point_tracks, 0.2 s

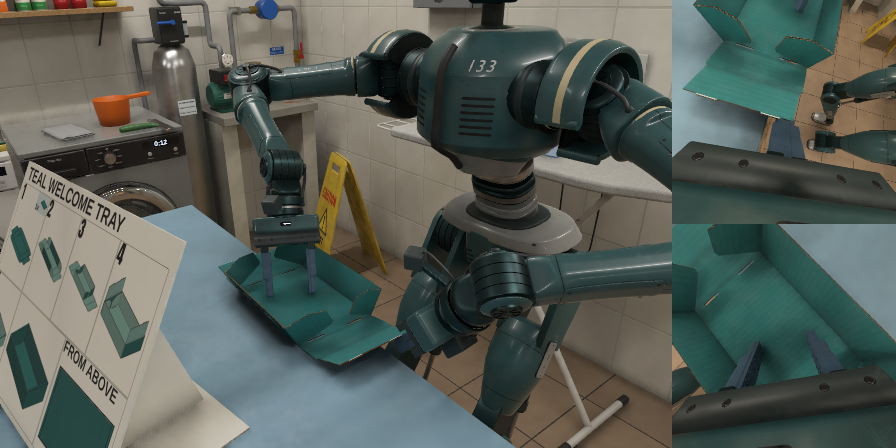R -76 108 897, 8 99 -11, -99 8 -7, 60. L 100 168 755, -41 48 77, 77 -28 58, 0. Base. Camera 477, -4 -91 -41
0: (284.6, 216.6, 0.909)
1: (313.3, 284.7, 0.900)
2: (266.3, 288.7, 0.894)
10: (454.1, 311.4, 0.662)
11: (409.7, 338.4, 0.760)
12: (400.1, 344.1, 0.749)
base: (0.000, 0.000, 0.000)

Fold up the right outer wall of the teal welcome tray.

0: (284.6, 221.5, 0.913)
1: (313.8, 289.2, 0.904)
2: (267.0, 293.7, 0.899)
10: (443.8, 284.8, 0.658)
11: (404.4, 315.0, 0.760)
12: (387.4, 324.8, 0.739)
